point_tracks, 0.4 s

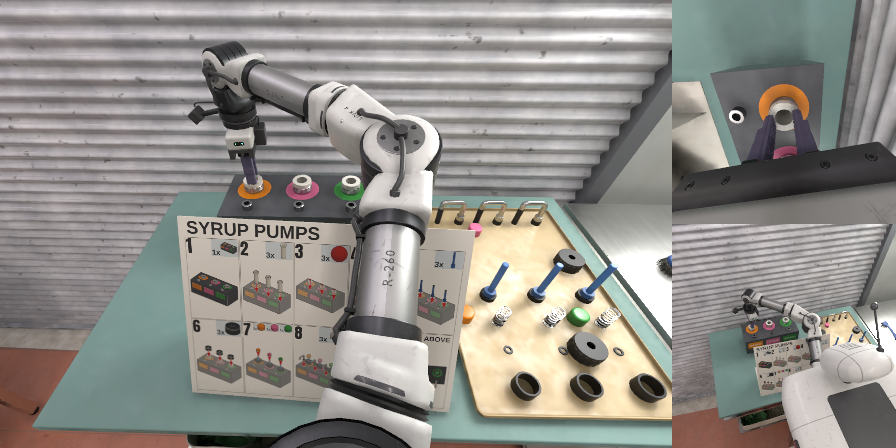R -186 -110 688, 0 72 69, -12 -69 71, 24. Base. Camera 566, 0 -72 -69
0: (239.3, 122.0, 0.605)
1: (250.1, 179.2, 0.672)
2: (251.6, 167.8, 0.703)
base: (0.000, 0.000, 0.000)

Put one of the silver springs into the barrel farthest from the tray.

0: (241.3, 117.7, 0.598)
1: (252.1, 176.0, 0.665)
2: (253.4, 164.6, 0.696)
